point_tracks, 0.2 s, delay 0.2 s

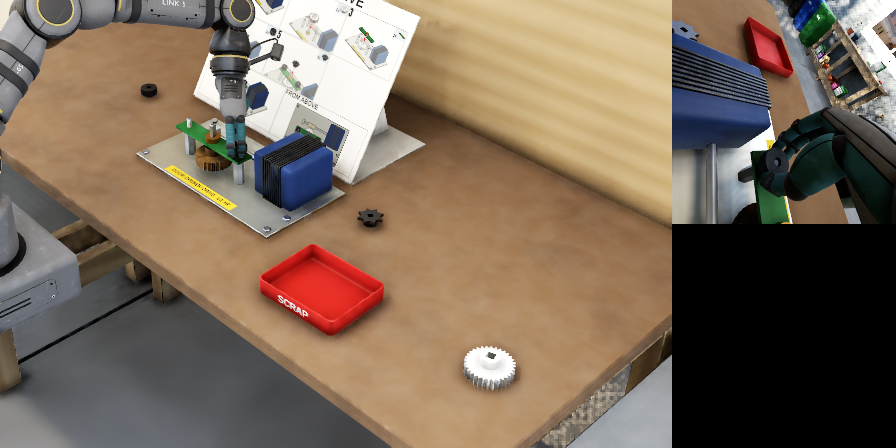R -163 -129 1849, -2 81 59, 0 59 -81, 23, tips 13 21 104, 20 57 105, 5 56 105. Base. Camera 1058, 2 -81 -58
0: (234.3, 80.3, 1.778)
1: (237.4, 137.7, 1.866)
2: (235.5, 151.6, 1.831)
3: (0.013, 0.021, 0.104)
4: (0.020, 0.057, 0.105)
5: (0.005, 0.056, 0.105)
base: (0.000, 0.000, 0.000)

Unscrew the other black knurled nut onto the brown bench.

0: (235.6, 80.1, 1.777)
1: (230.2, 142.1, 1.852)
2: (244.6, 146.9, 1.842)
3: (0.014, 0.035, 0.100)
4: (0.019, 0.051, 0.103)
5: (0.005, 0.049, 0.103)
